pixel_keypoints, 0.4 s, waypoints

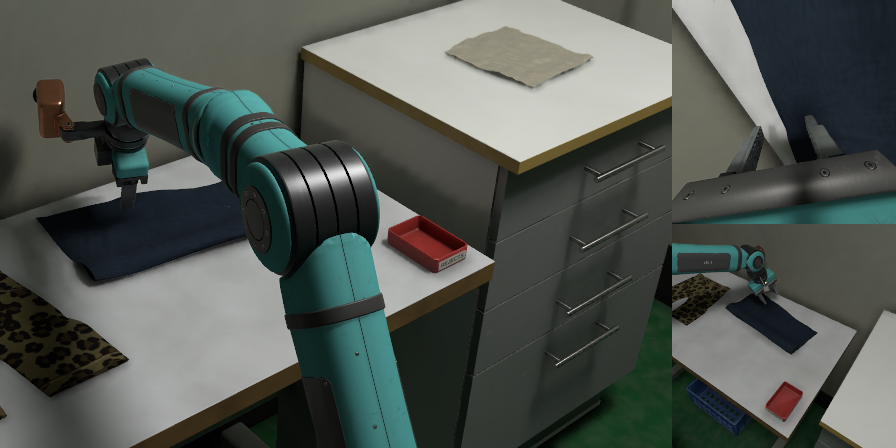R -336 -62 1717, -20 56 80, 29 82 -50, 58. Camera 946, 6 -84 -54

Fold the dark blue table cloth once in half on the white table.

R302306472283352473306421469
